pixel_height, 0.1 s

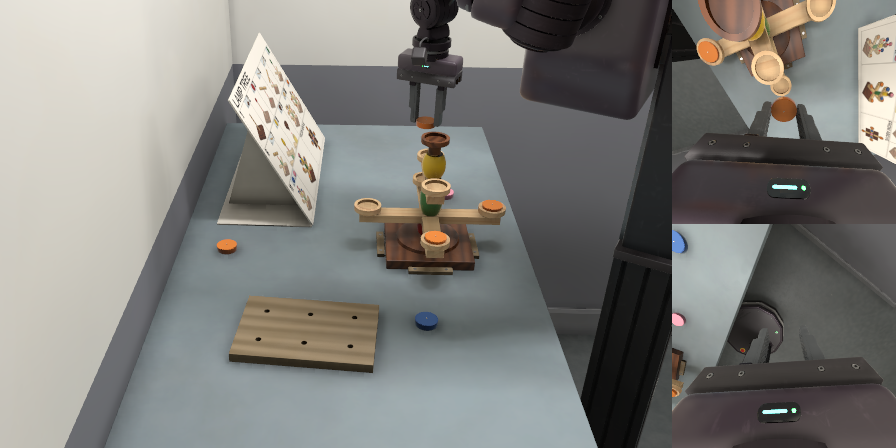R 482 592 1580, 0 100 0, 83 0 56, 43. L 175 547 1314, 0 100 0, -90 0 44, 36. Base. Camera 764, 0 51 86, 100 -1 0

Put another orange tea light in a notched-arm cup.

R549089172 L427140167500500500497 B500500500
